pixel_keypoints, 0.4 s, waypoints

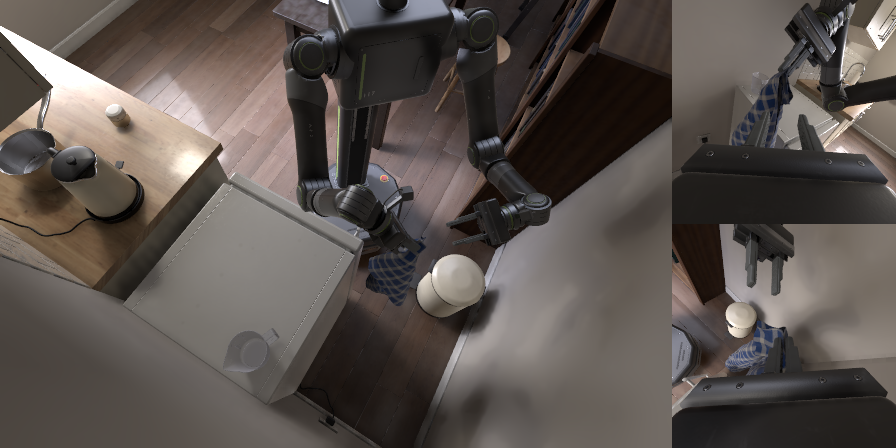R 185 51 837, 69 44 58, 24 62 -75, 4. L 304 23 891, -96 29 5, -28 -95 13, 40. Camera 1103, 1 -40 -92

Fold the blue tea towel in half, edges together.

R546496500575526497578533503 L662492500
